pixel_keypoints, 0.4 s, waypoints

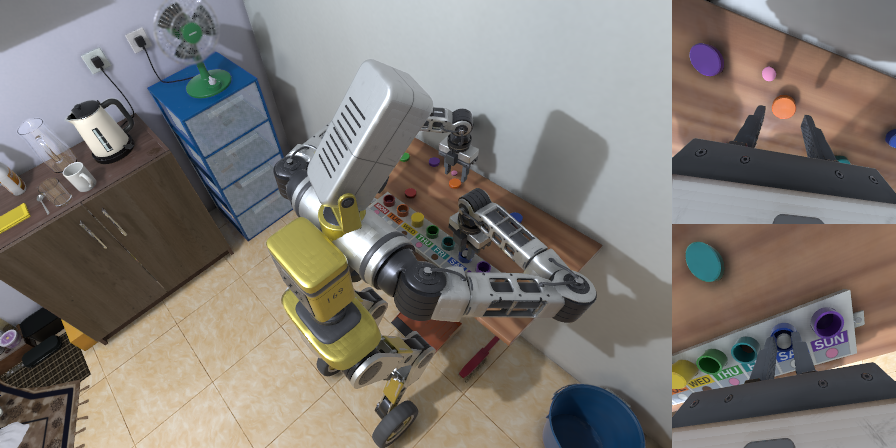R 369 78 1155, 15 61 78, 52 62 -59, 22. L 391 -163 1330, 16 61 77, 70 48 -52, 51. Base. Camera 1047, -15 -61 -78

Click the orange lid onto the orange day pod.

R633501499622530502636549496 L620394521 B500500500
